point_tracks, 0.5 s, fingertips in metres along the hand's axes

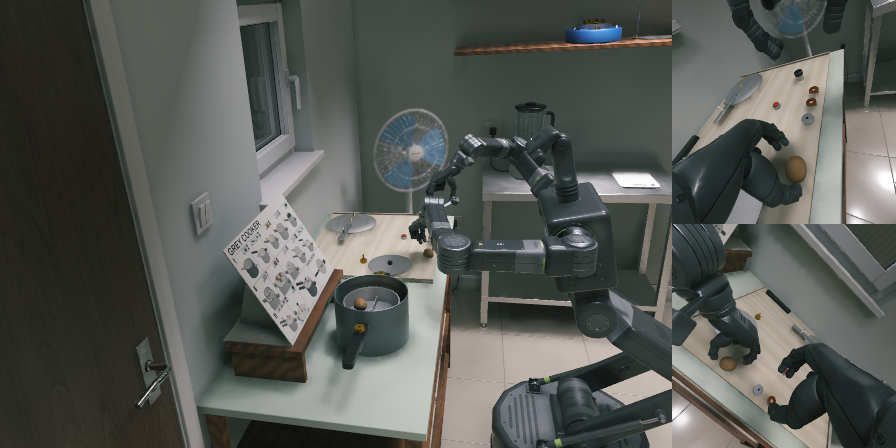R 395 -89 2013, 7 92 38, -99 2 13, 46, tips 15 16 124, 24 77 125, 6 77 125, -10 40 66, -21 39 60. L 337 72 1985, 23 87 43, 40 32 -86, 59, tips 15 -10 124, 24 -84 125, 6 -84 125, -10 -40 67, -21 -39 60. Base. Camera 911, -7 -92 -38
0: (441.3, 168.0, 1.968)
1: (450.3, 198.7, 2.009)
2: (432.3, 199.2, 2.018)
3 thumb: (0.015, 0.016, 0.124)
4 index: (0.024, 0.077, 0.125)
5 middle: (0.006, 0.077, 0.125)
6 ring: (-0.010, 0.040, 0.066)
7 little: (-0.021, 0.039, 0.060)
10: (421.7, 213.8, 1.933)
11: (433.0, 246.5, 1.951)
12: (421.1, 238.9, 2.019)
13 thumb: (0.015, -0.010, 0.124)
14 index: (0.024, -0.084, 0.125)
15 middle: (0.006, -0.084, 0.125)
16 ring: (-0.010, -0.040, 0.067)
17 little: (-0.021, -0.039, 0.060)
base: (0.000, 0.000, 0.000)

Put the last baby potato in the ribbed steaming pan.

0: (441.3, 168.0, 1.968)
1: (450.2, 198.7, 2.009)
2: (432.2, 199.2, 2.018)
3 thumb: (0.015, 0.017, 0.124)
4 index: (0.024, 0.078, 0.125)
10: (421.7, 217.4, 1.936)
11: (433.3, 249.8, 1.955)
12: (420.5, 242.3, 2.022)
13 thumb: (0.015, -0.009, 0.124)
15 middle: (0.006, -0.085, 0.125)
